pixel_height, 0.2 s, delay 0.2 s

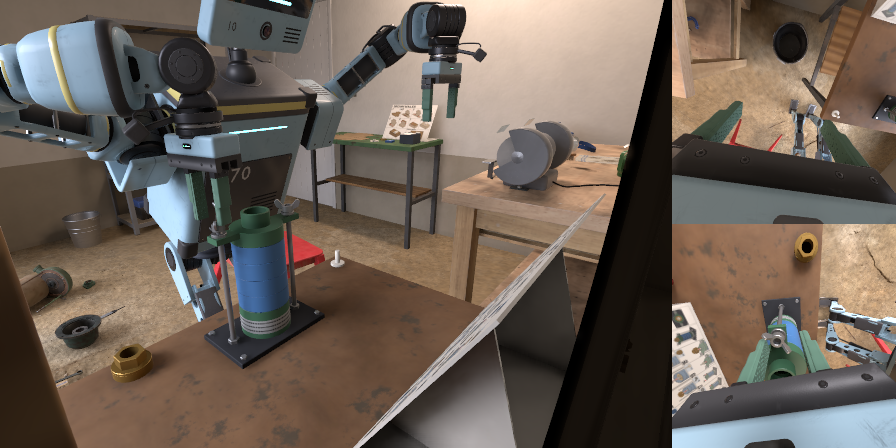R -195 179 551, 1 100 0, -83 1 56, 44. L 257 73 979, 0 100 0, -68 0 -73, 110. Base. Camera 422, -1 34 94, 100 2 0

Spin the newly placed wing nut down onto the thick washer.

R190214242500500500500 L438114349500500500500 B500500500
